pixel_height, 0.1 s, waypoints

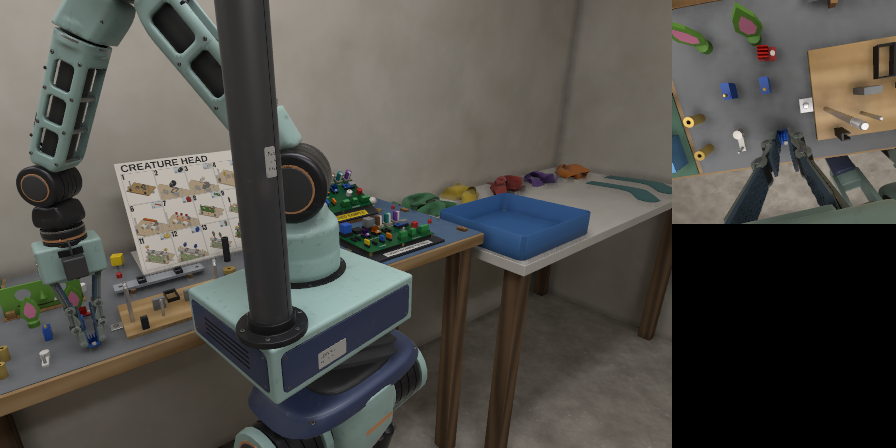R -463 418 641, 0 100 0, 76 0 64, 14. Base. Camera 448, -1 33 94, 100 3 0

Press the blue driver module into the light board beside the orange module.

R087322050500500500486 B500500500
